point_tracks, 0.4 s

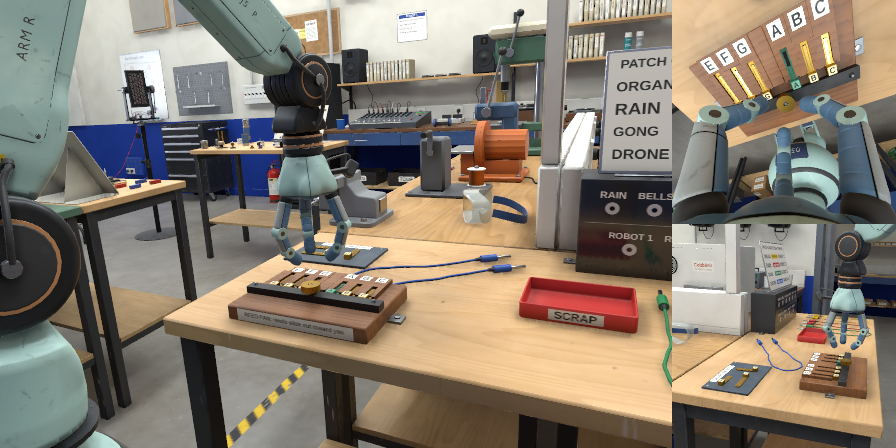R -37 42 761, 7 96 26, 17 24 -96, 42, tips 0 -29 147, 25 14 147, -25 14 147. Base. Camera 332, -6 -97 -25
0: (304.5, 172.9, 0.731)
1: (308.8, 244.3, 0.791)
2: (313.7, 256.0, 0.732)
3: (0.000, -0.029, 0.147)
4: (0.025, 0.014, 0.147)
5: (-0.025, 0.014, 0.147)
base: (0.000, 0.000, 0.000)

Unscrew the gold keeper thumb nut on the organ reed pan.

0: (303.3, 180.7, 0.730)
1: (308.2, 252.5, 0.785)
2: (311.8, 262.8, 0.736)
3: (0.000, -0.026, 0.146)
4: (0.021, 0.012, 0.146)
5: (-0.021, 0.012, 0.146)
